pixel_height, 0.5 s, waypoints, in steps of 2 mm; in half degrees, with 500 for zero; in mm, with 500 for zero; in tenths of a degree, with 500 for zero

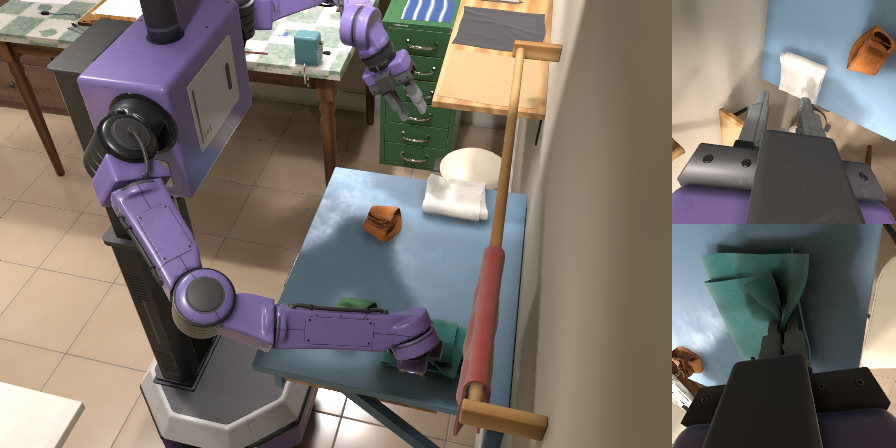R 129 1050 715, 16 90 40, -24 43 -87, 8. L 136 775 1140, 51 85 -14, -82 53 22, 35. Base. Camera 1865, -2 70 72, 100 3 0

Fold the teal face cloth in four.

R419359406518500495501 L411109545 B500500500
